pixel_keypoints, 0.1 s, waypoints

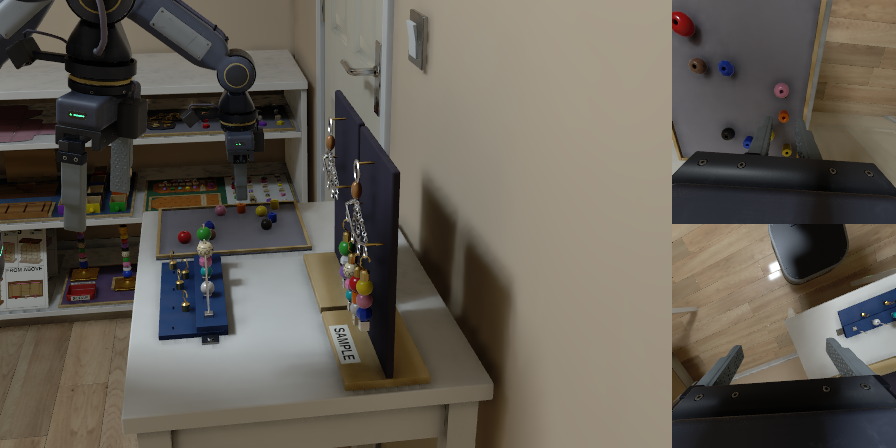R -253 -27 915, -12 92 38, 14 -36 92, 110. L -176 -63 1588, 0 92 38, -16 -38 91, 29. Base. Camera 594, 0 -92 -38

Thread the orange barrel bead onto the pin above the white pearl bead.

R266299500 L402355499404442499407455499 B499500500
